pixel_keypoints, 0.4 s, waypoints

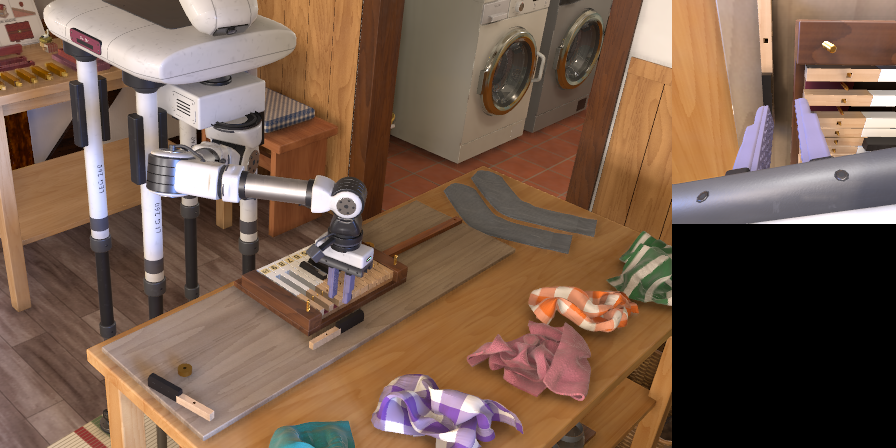R 8 143 1658, -7 86 50, -86 -31 41, 22. Base. Camera 1043, 7 -86 -50

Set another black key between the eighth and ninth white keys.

R510541493514622490498608495 B500500500
